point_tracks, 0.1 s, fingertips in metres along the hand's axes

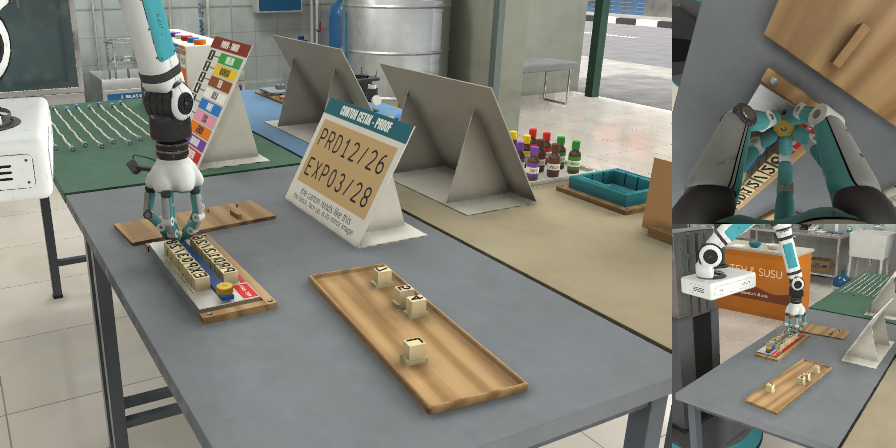R -304 15 1403, 0 94 33, 99 -5 15, 19, tips 0 -19 146, 18 -8 146, 11 13 145, -8 14 145, -17 -3 144. Base. Camera 530, 0 -94 -34
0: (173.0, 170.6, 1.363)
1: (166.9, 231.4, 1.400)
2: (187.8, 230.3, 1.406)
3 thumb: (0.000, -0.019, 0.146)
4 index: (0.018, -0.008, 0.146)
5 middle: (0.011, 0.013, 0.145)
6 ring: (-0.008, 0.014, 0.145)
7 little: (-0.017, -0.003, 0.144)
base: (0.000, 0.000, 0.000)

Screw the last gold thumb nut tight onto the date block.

0: (171.8, 170.1, 1.362)
1: (170.1, 230.2, 1.403)
2: (182.7, 230.5, 1.402)
3 thumb: (0.000, 0.006, 0.129)
4 index: (-0.015, 0.007, 0.120)
5 middle: (-0.010, -0.012, 0.120)
6 ring: (0.008, -0.014, 0.121)
7 little: (0.016, 0.000, 0.120)
